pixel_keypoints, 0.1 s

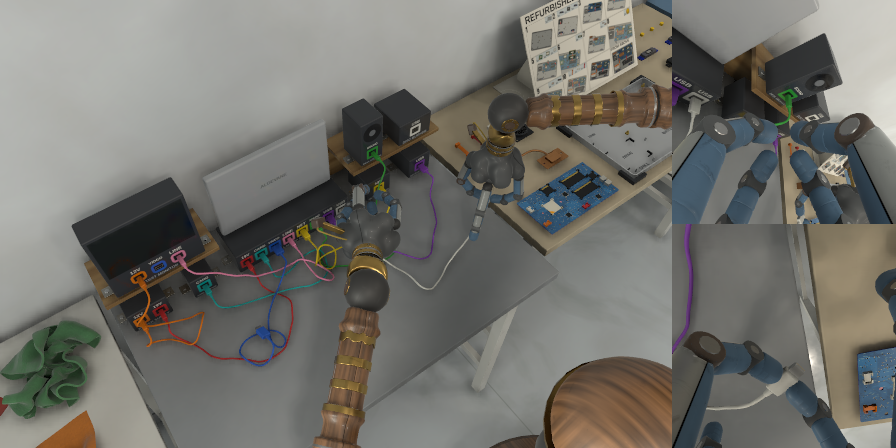R 371 -61 1432, 5 60 80, 92 29 -27, 12, tips 0 -15 162, 116 0 176, 0 16 161, -116 0 177. L 71 -53 1272, 5 -62 78, -35 -75 -57, 25, tips 0 22 179, 22 0 179, 0 -22 179, -22 0 178. Base. Camera 1184, -5 -60 -80

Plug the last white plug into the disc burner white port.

R656409494645456493653460495t500506496i500500500m500492495r500500499 L533513504532452504537471501t500500499i500500500m500500499r500500500
